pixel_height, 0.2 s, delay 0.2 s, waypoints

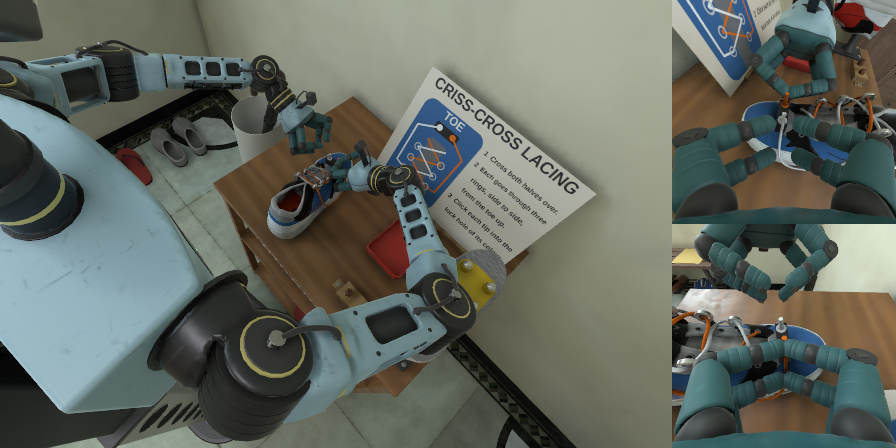R 73 744 515, -57 58 58, 71 0 70, 0, tips 19 -5 109, 19 6 109, -19 5 109, -19 -5 109. L 31 722 548, 67 54 -52, -53 -15 -84, 14, tips 19 15 109, 19 -15 109, -19 -15 109, -19 15 109. Base. Camera 820, 8 90 43, 100 -9 0

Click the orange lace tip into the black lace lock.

R338167070498497498500t500506495i500490492m500491493r500509493 L322149097501499499501t500501499i500500500m500500500r500501501 B500500500
